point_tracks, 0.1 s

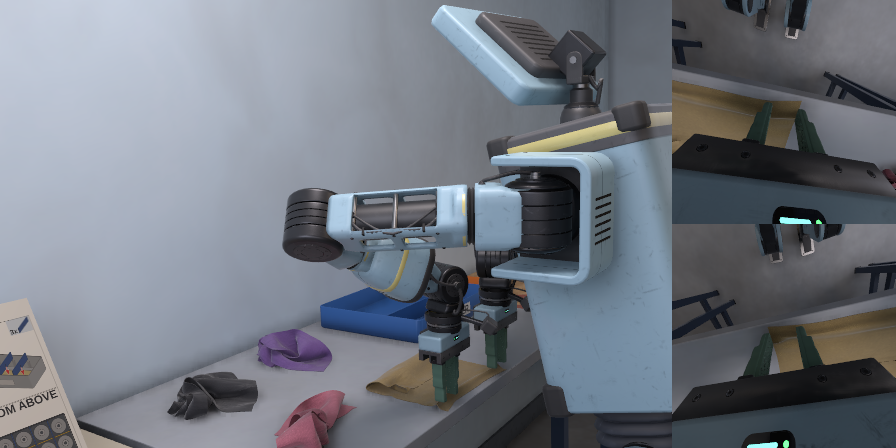R 337 283 1506, 5 99 13, -60 13 -79, 34. L 206 312 1341, 6 99 15, -61 15 -78, 34. Base. Camera 534, -5 -99 -14
0: (494.8, 302.2, 1.490)
1: (501.2, 354.5, 1.527)
2: (490.1, 361.8, 1.484)
10: (443.3, 327.8, 1.324)
11: (438.3, 394.8, 1.321)
12: (452.4, 385.3, 1.362)
base: (0.000, 0.000, 0.000)

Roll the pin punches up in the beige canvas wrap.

0: (494.8, 303.1, 1.490)
1: (501.2, 355.4, 1.528)
2: (490.1, 362.7, 1.485)
10: (443.6, 328.8, 1.325)
11: (438.6, 395.6, 1.322)
12: (452.7, 386.1, 1.363)
